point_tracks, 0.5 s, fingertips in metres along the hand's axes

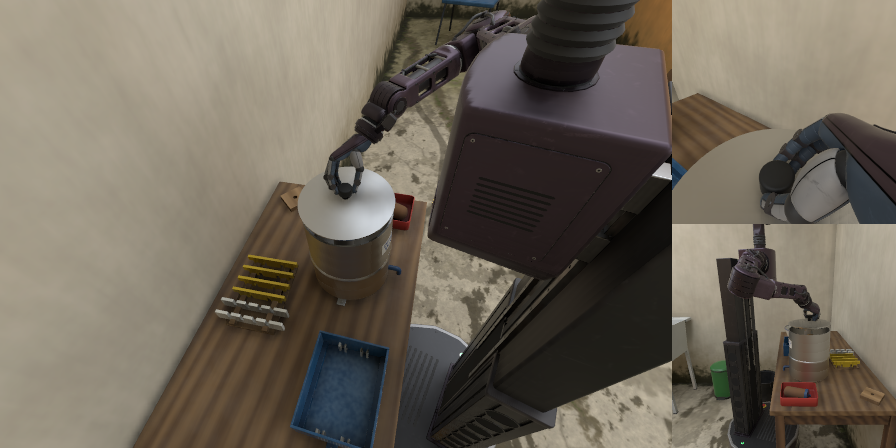R 21 -77 688, 5 97 24, -100 3 7, 25, tips 12 22 104, 18 59 106, 3 60 105, -10 53 102, -23 55 92. Base. Camera 810, -8 -63 -77
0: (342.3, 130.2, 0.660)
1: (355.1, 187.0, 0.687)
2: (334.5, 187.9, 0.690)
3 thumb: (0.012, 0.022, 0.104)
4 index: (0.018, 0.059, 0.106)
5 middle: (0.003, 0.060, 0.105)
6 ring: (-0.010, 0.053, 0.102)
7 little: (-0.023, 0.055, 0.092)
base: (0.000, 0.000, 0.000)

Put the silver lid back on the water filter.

0: (344.0, 133.5, 0.670)
1: (352.6, 189.7, 0.697)
2: (339.1, 190.1, 0.699)
3 thumb: (0.015, 0.041, 0.098)
4 index: (0.017, 0.046, 0.102)
5 middle: (0.003, 0.053, 0.103)
7 little: (-0.023, 0.056, 0.092)
